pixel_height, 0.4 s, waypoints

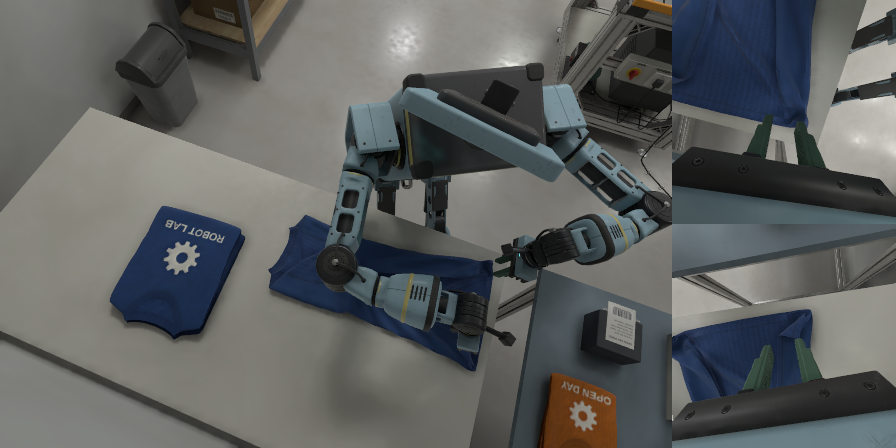R 390 1043 168, 32 94 -9, -28 0 -96, 31. L 500 1043 360, -27 96 8, 29 0 96, 31. Base. Camera 1159, 3 91 42, 100 -4 0

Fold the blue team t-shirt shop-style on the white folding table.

R477343109500508504500 L495266110500508496500 B500500500
